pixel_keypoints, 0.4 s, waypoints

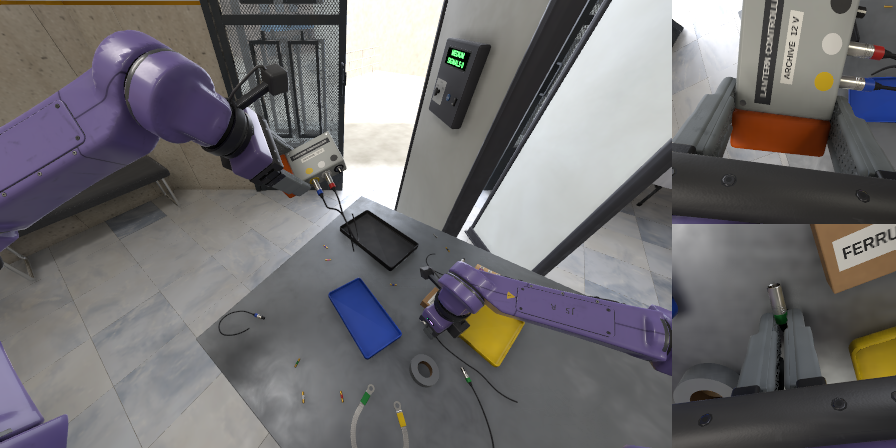R 241 266 560, 0 72 70, 88 -33 34, 9. L -77 -97 403, 45 15 88, 37 86 -34, 72. Base. Head 0 44. Camera 593, 0 -72 -69

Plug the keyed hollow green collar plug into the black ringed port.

R614619476593657482600650477 L399371505463447502447397501 B500500500
